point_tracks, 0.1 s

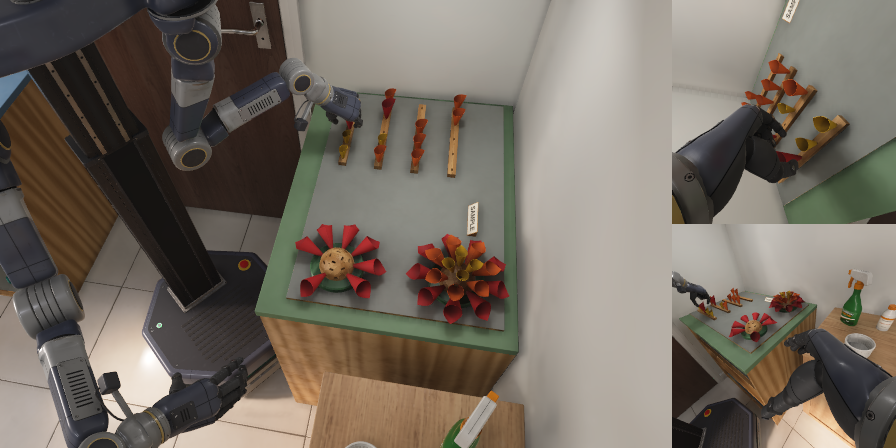R -234 270 909, -1 -17 99, 98 -21 -3, 96, tips 15 -12 123, 21 106 124, 4 106 125, -13 107 122, -28 104 102. L 27 -275 1352, 6 16 99, -98 -20 9, 26, tips 15 -18 124, 15 -75 125, 6 -43 74, -9 -40 66, -21 -39 59. Base. Camera 1066, -5 -56 -83
0: (188.6, 405.1, 0.791)
1: (176.5, 376.7, 0.911)
2: (238.0, 363.9, 0.908)
3: (0.015, -0.012, 0.123)
4: (0.021, 0.106, 0.124)
5: (0.004, 0.106, 0.125)
6: (-0.013, 0.107, 0.122)
7: (-0.028, 0.104, 0.102)
10: (343.2, 104.7, 1.234)
11: (336.7, 120.4, 1.354)
12: (353.1, 123.5, 1.350)
13: (0.015, -0.018, 0.124)
14: (0.015, -0.075, 0.125)
15: (0.006, -0.043, 0.074)
16: (-0.009, -0.040, 0.066)
17: (-0.021, -0.039, 0.059)
base: (0.000, 0.000, 0.000)

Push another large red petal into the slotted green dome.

0: (188.6, 405.2, 0.791)
1: (176.4, 376.7, 0.911)
2: (237.9, 364.0, 0.908)
10: (338.7, 104.4, 1.244)
11: (337.1, 115.6, 1.366)
12: (352.9, 119.5, 1.359)
13: (0.015, -0.019, 0.124)
15: (0.007, -0.043, 0.074)
